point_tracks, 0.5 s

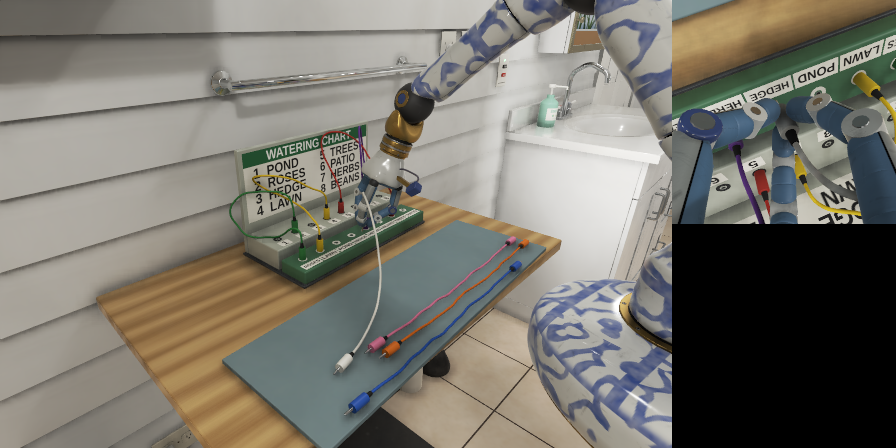R 60 -11 883, -35 86 37, -94 -30 -17, 9, tips 0 -12 146, 11 4 146, -12 7 146. Base. Camera 446, -1 -91 -42
0: (385.9, 165.7, 0.838)
1: (370.0, 220.0, 0.886)
2: (357.0, 215.8, 0.881)
3: (0.000, -0.012, 0.146)
4: (0.011, 0.004, 0.146)
5: (-0.012, 0.007, 0.146)
base: (0.000, 0.000, 0.000)

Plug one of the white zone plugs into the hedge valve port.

0: (377.3, 168.9, 0.858)
1: (362.9, 223.0, 0.899)
2: (354.0, 220.5, 0.896)
3: (0.000, -0.006, 0.143)
4: (0.002, 0.001, 0.141)
5: (-0.003, 0.002, 0.141)
